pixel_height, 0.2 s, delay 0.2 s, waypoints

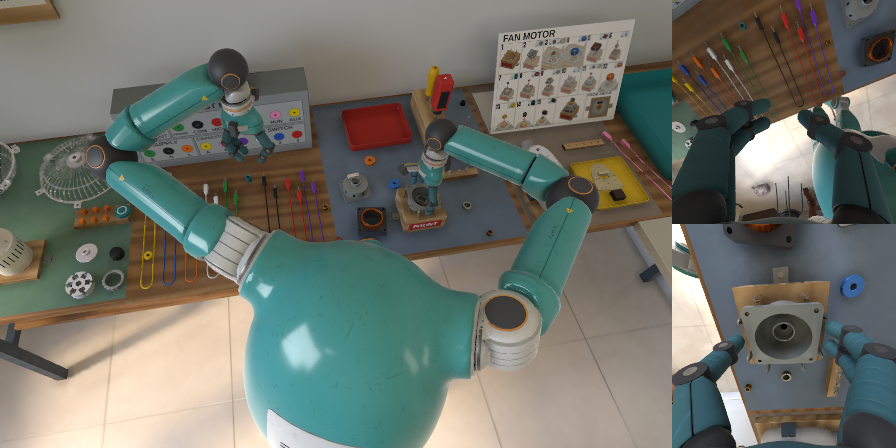R 227 971 687, -1 100 1, -16 -1 99, 89, tips 0 -54 145, 12 52 147, -12 53 147. L -198 764 652, 1 100 0, 95 -1 -32, 30, tips 0 24 145, 12 -23 147, -12 -23 147. Base. Camera 1068, -1 85 52, 100 1 0

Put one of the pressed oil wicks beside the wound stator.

R428191120500500500495t500504500i500498500m500498500 L242155283500468500501t500500500i500500500m500500500 B500500500
